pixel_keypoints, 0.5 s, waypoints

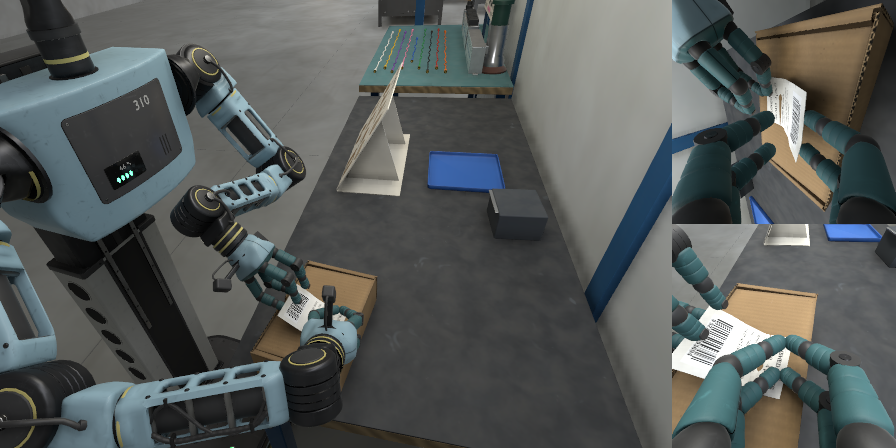R 3 169 656, 14 -8 99, 99 4 -14, 0, tips 19 -5 130, 19 8 130, -19 3 129, -19 -12 130. L -75 126 681, 71 67 22, -62 44 65, 25, tips 19 25 131, 19 -17 130, -19 -16 130, -19 23 130. Base. Camera 1435, -6 -79 -62

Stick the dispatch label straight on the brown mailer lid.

R490688506494646505509647504t500503500i500496498m500497500r500507499 L406537500446611512468592487t500509500i500483501m500482501r500511501 B500500500
